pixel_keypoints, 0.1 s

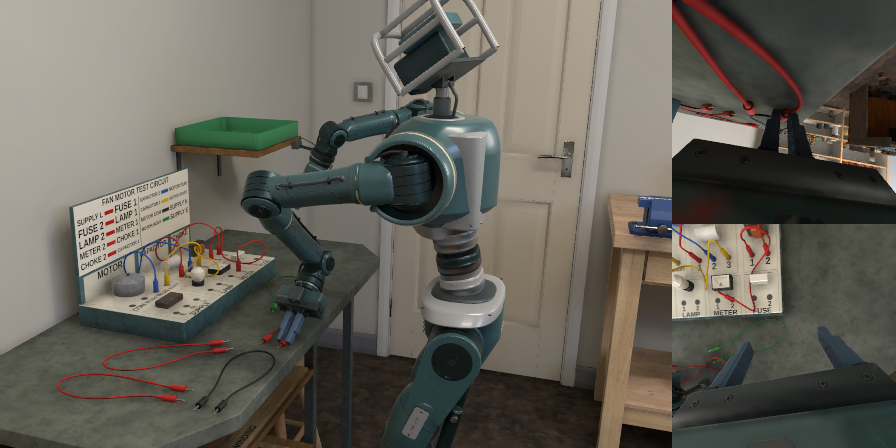R -98 -66 1994, -43 85 31, 17 -26 95, 90. L -114 259 1613, -35 80 -49, 90 14 -42, 12. Base. Camera 701, 1 -96 -27

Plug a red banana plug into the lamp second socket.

R482409498460471498468458498 L468600499452667501444664498 B500500500
